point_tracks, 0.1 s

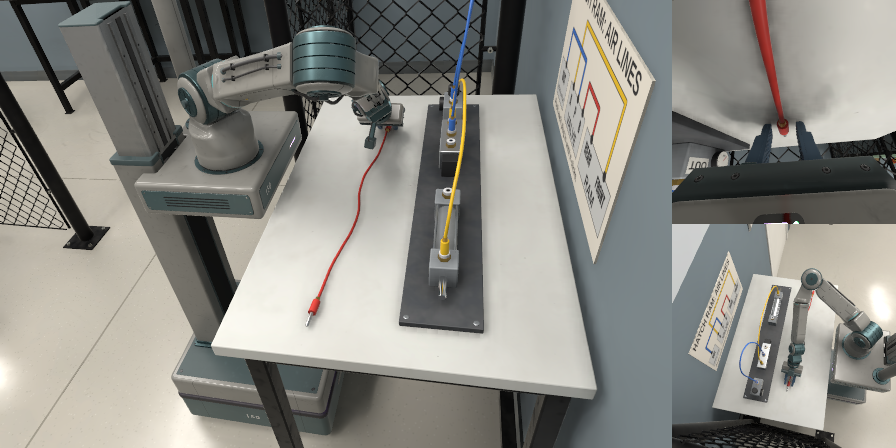R 141 -268 1336, 28 9 96, -95 -10 29, 31. Base. Camera 1542, -11 -76 -64
0: (378.3, 110.5, 1.221)
1: (396.3, 124.4, 1.329)
2: (377.7, 123.6, 1.344)
base: (0.000, 0.000, 0.000)

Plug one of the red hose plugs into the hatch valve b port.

0: (378.4, 111.3, 1.222)
1: (396.5, 125.1, 1.330)
2: (377.9, 124.3, 1.345)
